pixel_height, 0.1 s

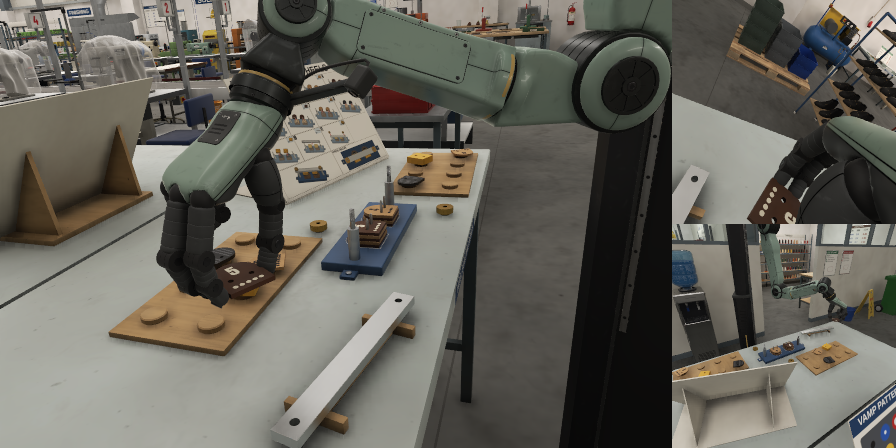R -113 227 450, 0 100 1, -68 0 -74, 48, tips 19 23 149, 31 90 150, 8 89 149, -13 52 67. Base. Camera 368, -3 38 93, 100 7 0

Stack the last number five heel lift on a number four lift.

R241268142500500500485t501514498i499491499m500494499r500500500 B468500500
